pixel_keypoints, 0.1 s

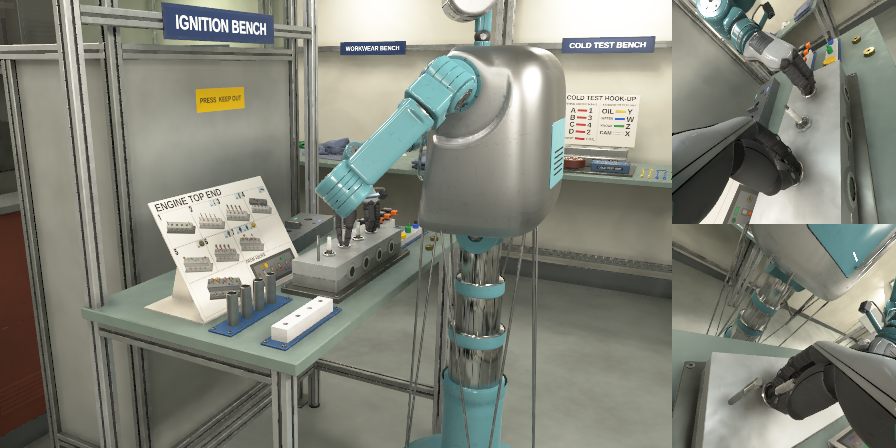R 101 6 1848, 0 97 26, 31 25 -92, 5, tips 13 36 124, 24 59 126, 6 54 124. L 25 43 1702, -1 97 24, 27 23 -93, 6, tips 16 -35 125, 24 -56 125, 6 -58 125. Base. Camera 572, 0 -97 -25

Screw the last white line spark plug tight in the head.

R533442500533501498533503502t502509497i499495498m500499499 L509458499507524502509521497t500489497i499504499m500505498 B500500500
